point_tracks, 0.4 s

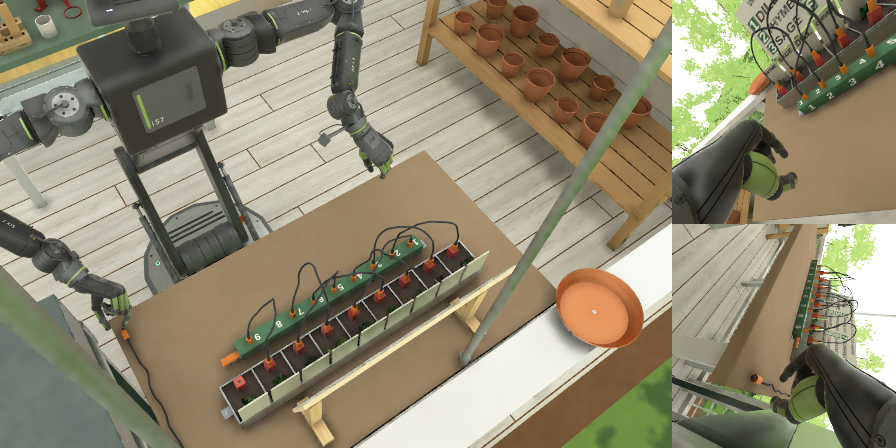R -539 243 1420, 16 98 15, 97 -18 15, 12, tips 15 27 125, 16 66 125, 7 43 74, -10 40 66, -21 39 60. L 112 -144 1611, 14 50 85, -74 -52 43, 12, tips 15 -27 124, 15 -66 125, 6 -43 74, -10 -40 66, -21 -39 59. Base. Camera 2206, 3 -53 -85
0: (104.1, 275.2, 1.402)
1: (108.1, 323.7, 1.418)
2: (121.5, 321.0, 1.423)
3: (0.015, 0.027, 0.125)
4: (0.016, 0.066, 0.125)
5: (0.007, 0.043, 0.074)
6: (-0.010, 0.040, 0.066)
7: (-0.021, 0.039, 0.060)
10: (371.8, 144.3, 1.509)
11: (371.0, 168.3, 1.618)
12: (380.0, 173.9, 1.604)
13: (0.015, -0.027, 0.124)
14: (0.015, -0.066, 0.125)
15: (0.006, -0.043, 0.074)
16: (-0.010, -0.040, 0.066)
17: (-0.021, -0.039, 0.059)
base: (0.000, 0.000, 0.000)

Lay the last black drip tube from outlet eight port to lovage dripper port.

0: (103.9, 276.1, 1.402)
1: (107.9, 324.7, 1.417)
2: (121.4, 321.9, 1.422)
3: (0.015, 0.028, 0.125)
5: (0.007, 0.043, 0.073)
7: (-0.021, 0.040, 0.059)
10: (371.8, 144.9, 1.509)
11: (370.9, 168.9, 1.618)
12: (380.0, 174.5, 1.604)
14: (0.015, -0.066, 0.126)
15: (0.006, -0.044, 0.073)
